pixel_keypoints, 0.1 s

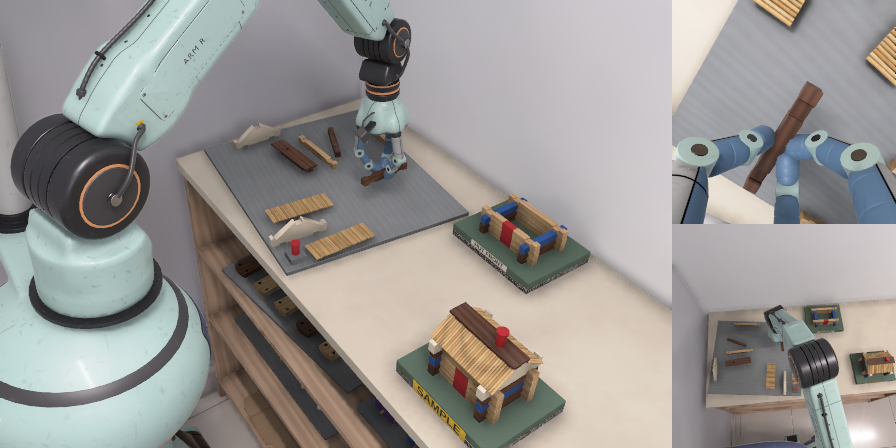R 87 -105 1319, 4 81 58, -57 -46 68, 7, tips 0 -16 147, 6 7 144, -6 7 144. Base. Camera 828, 0 -78 -63

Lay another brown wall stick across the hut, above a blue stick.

R574334485577425487570418484t500511494i494493495m507493495
